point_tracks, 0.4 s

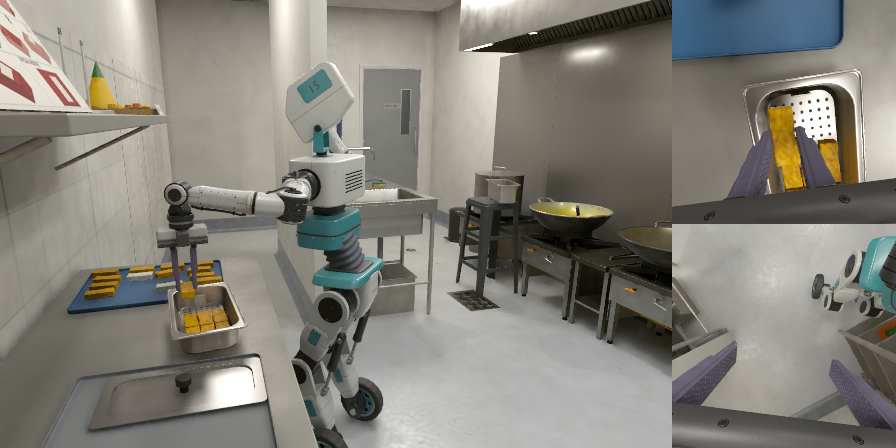R -14 -392 2201, 1 97 23, -42 21 -88, 128. L -417 169 1259, 1 97 23, 93 -9 35, 33. Base. Camera 555, -1 -97 -23
0: (332.0, 117.4, 2.173)
1: (338.5, 141.8, 2.266)
2: (325.6, 143.5, 2.136)
10: (181.9, 242.1, 1.231)
11: (195.4, 282.3, 1.268)
12: (175.6, 284.9, 1.250)
base: (0.000, 0.000, 0.000)

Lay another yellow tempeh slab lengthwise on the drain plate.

0: (332.1, 117.3, 2.173)
1: (338.6, 141.8, 2.266)
2: (325.6, 143.5, 2.135)
10: (183.1, 253.4, 1.239)
11: (196.2, 293.0, 1.276)
12: (177.1, 295.6, 1.258)
